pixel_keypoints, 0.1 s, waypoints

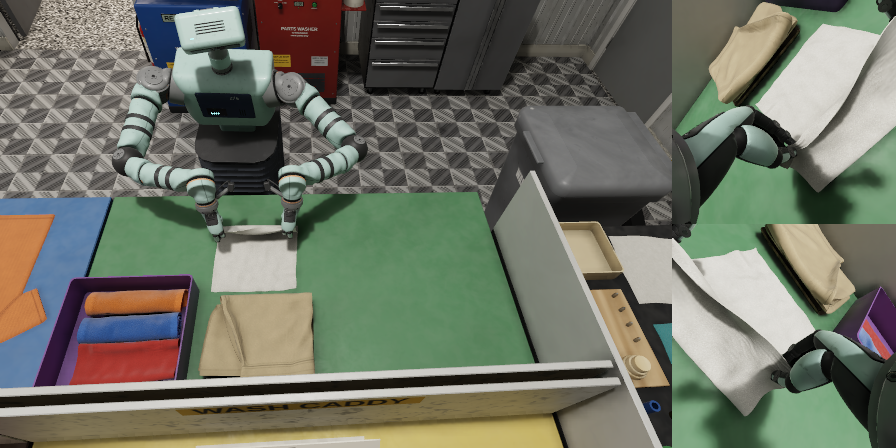R -366 25 1292, -7 29 96, 18 95 -27, 0, tips 14 35 103, 18 46 105, 3 47 104. L -153 17 1300, -7 29 95, 3 -95 30, 0, tips 14 -35 103, 18 -46 106, 4 -44 105. Base. Camera 1953, 5 -58 -81

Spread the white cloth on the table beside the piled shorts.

R377498500385509501386522498t500507497i499494498m500499500 L450494498452506498450519495t500491497i499508497m501503498 B500501500
